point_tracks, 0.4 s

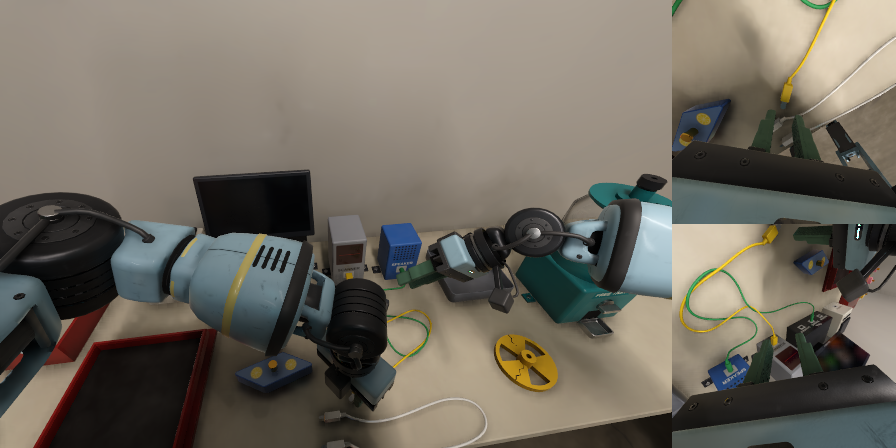R 137 104 508, -72 45 53, -67 -29 -68, 33. L 26 276 455, 0 79 62, 71 43 -55, 25. Base. Camera 559, 0 -78 -62
0: (472.4, 253.8, 0.445)
1: (415.4, 281.2, 0.526)
2: (401.4, 277.0, 0.490)
10: (353.7, 353.2, 0.382)
11: (361.1, 399.6, 0.443)
12: (340.9, 378.9, 0.468)
base: (0.000, 0.000, 0.000)

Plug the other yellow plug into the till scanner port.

0: (472.0, 253.9, 0.446)
1: (415.2, 281.2, 0.527)
2: (401.2, 277.0, 0.491)
10: (353.2, 363.7, 0.409)
11: (360.2, 406.0, 0.470)
12: (341.2, 386.2, 0.495)
